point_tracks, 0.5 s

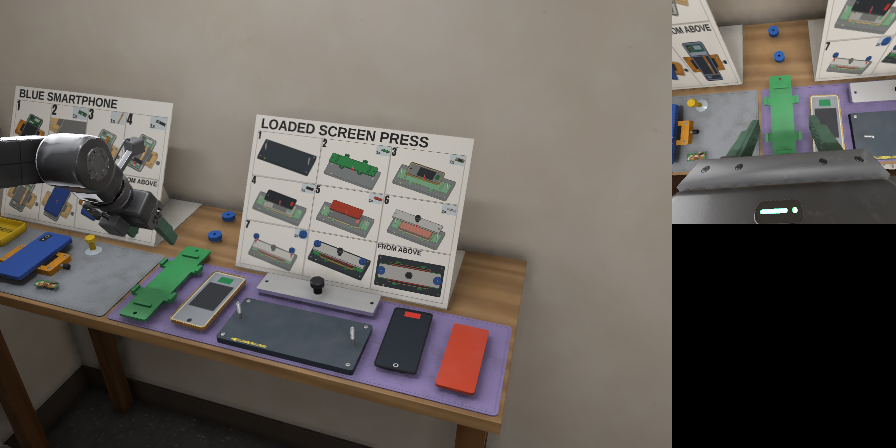R -322 16 1027, 20 47 86, 94 15 -30, 70. Base. Camera 677, -3 -85 -52
0: (114.3, 197.7, 0.923)
1: (128.3, 228.3, 1.040)
2: (172.2, 236.4, 1.013)
base: (0.000, 0.000, 0.000)

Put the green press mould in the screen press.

0: (122.3, 215.7, 0.954)
1: (135.5, 243.3, 1.072)
2: (178.0, 251.9, 1.044)
